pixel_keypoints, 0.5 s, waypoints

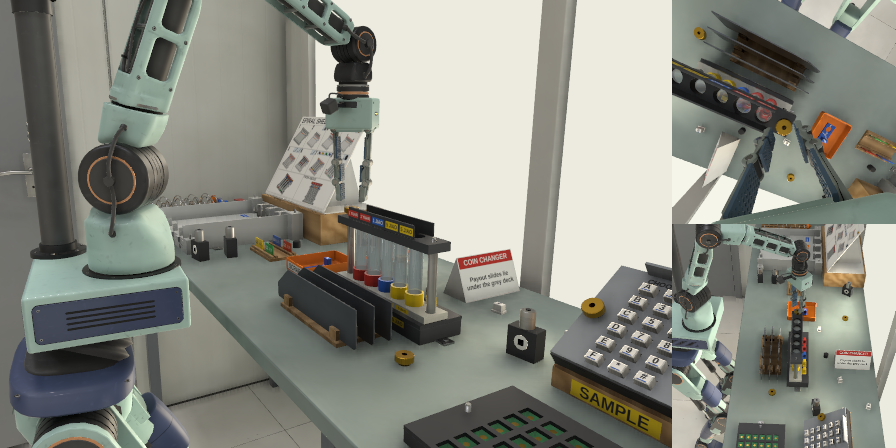R 32 -69 1078, 0 98 21, -94 -8 32, 35. Base. Camera 383, 0 -98 -21

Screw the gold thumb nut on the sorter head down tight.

R515359500524446526506450473 B500500500
